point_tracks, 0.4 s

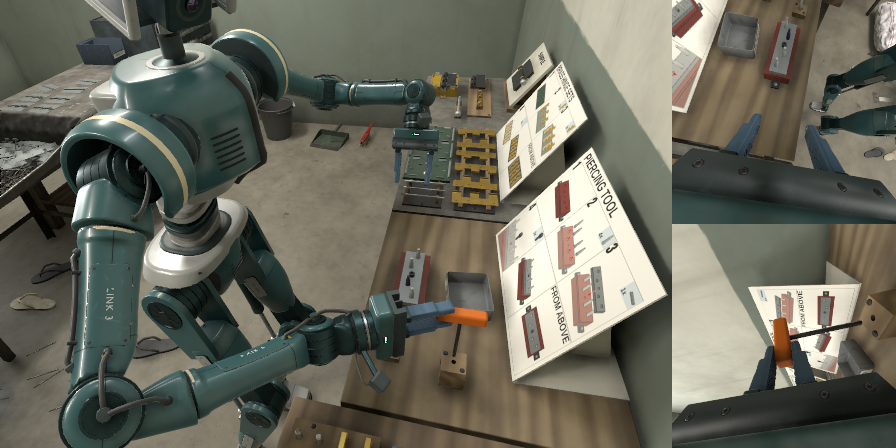R 176 147 693, 98 -17 12, 6 78 62, 21. L 189 -112 1058, -8 99 7, -97 -10 23, 62. Base. Camera 1548, -6 -78 -62
0: (372.1, 327.9, 0.678)
1: (444.8, 305.0, 0.680)
2: (442.2, 321.5, 0.705)
10: (415.7, 129.2, 1.049)
11: (394.5, 176.8, 1.067)
12: (427.8, 179.3, 1.048)
base: (0.000, 0.000, 0.000)

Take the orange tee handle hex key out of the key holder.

0: (372.8, 335.3, 0.688)
1: (444.3, 314.3, 0.692)
2: (442.3, 327.1, 0.712)
